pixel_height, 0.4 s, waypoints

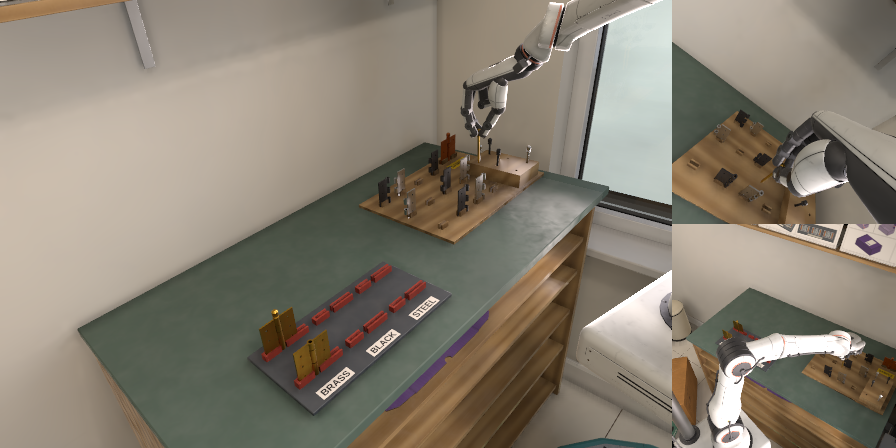R 316 453 1154, -5 100 8, -69 -9 71, 0, tips 23 59 176, 33 79 178, 8 79 177, -14 61 80, -31 60 72. Base. Camera 671, -6 51 86, 99 11 0

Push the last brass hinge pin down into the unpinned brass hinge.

R455149219499500500500t500513495i498494498m500494497r500500500l501499500 B500500500
